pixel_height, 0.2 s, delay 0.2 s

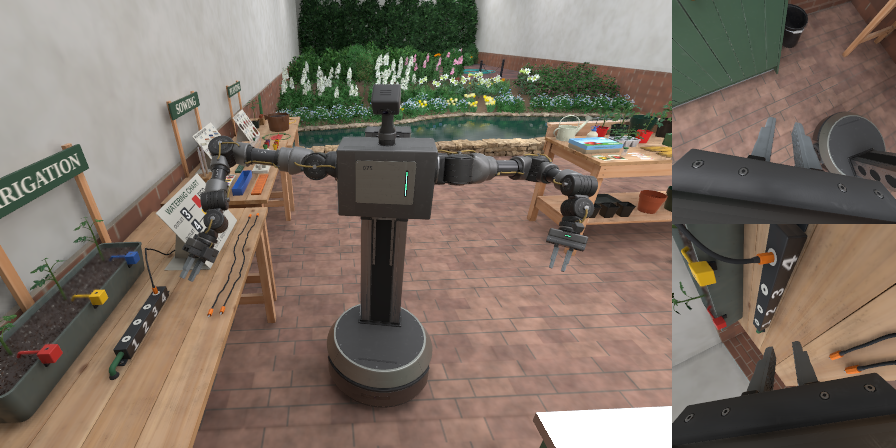R -526 704 936, -40 64 -66, 43 76 48, 24. L 733 715 953, -34 82 -46, -80 0 60, 24. Base. Camera 831, -1 48 88, 100 3 0

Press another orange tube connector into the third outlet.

R194277125489513467500 L557266116 B500500500
